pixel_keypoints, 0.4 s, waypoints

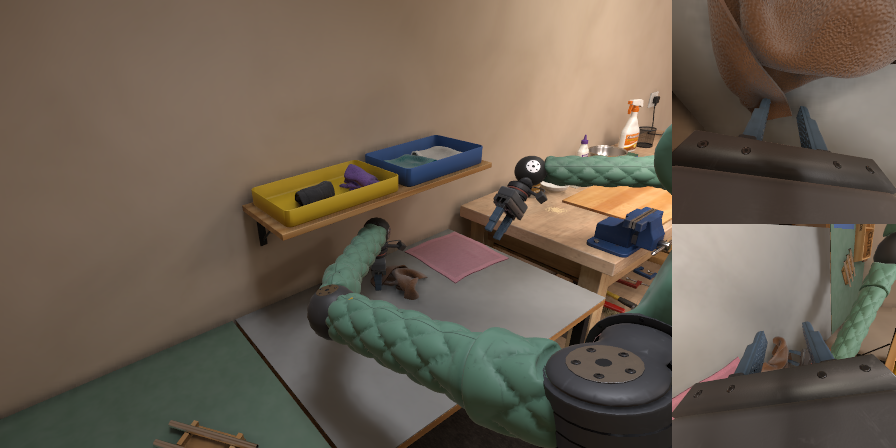R 457 21 1271, -53 85 -5, -62 -43 -66, 50. L 142 200 1503, 6 85 52, 1 52 -86, 39. Camera 856, -6 -90 -43

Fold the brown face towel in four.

R677457500660517500651502500 L540545502541593508540580499
